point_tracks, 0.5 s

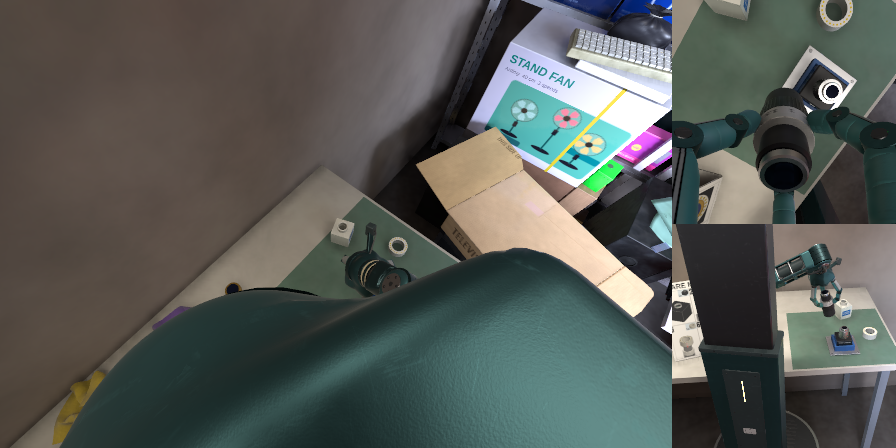R 75 127 743, 9 23 97, 81 55 -20, 44, tips 0 -31 152, 26 15 152, -26 15 152. Base. Camera 915, 0 -46 -89
0: (366.7, 271.6, 0.626)
1: (355.3, 267.8, 0.749)
2: (377.1, 283.2, 0.736)
3: (0.000, -0.031, 0.152)
4: (0.026, 0.015, 0.152)
5: (-0.026, 0.015, 0.152)
base: (0.000, 0.000, 0.000)

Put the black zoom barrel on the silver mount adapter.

0: (389.5, 256.2, 0.646)
1: (373.9, 267.8, 0.760)
2: (389.9, 280.3, 0.745)
3: (0.000, -0.015, 0.146)
4: (0.006, 0.004, 0.143)
5: (-0.006, 0.004, 0.143)
